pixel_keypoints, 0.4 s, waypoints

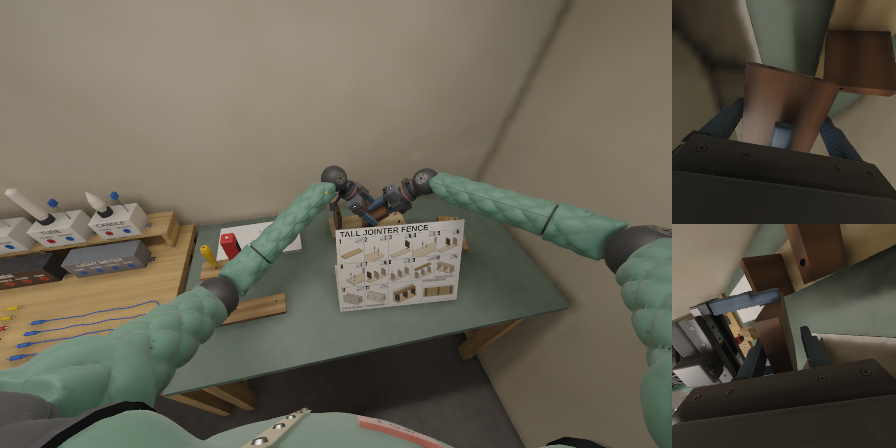R 148 -46 942, -71 45 54, 70 51 50, 45. L 140 -46 944, 71 50 50, 6 -74 67, 100. Base. Camera 859, 0 -67 -74

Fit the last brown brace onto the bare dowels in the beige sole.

R560461514528478513539491513 L515453499536465495537496503 B500500500
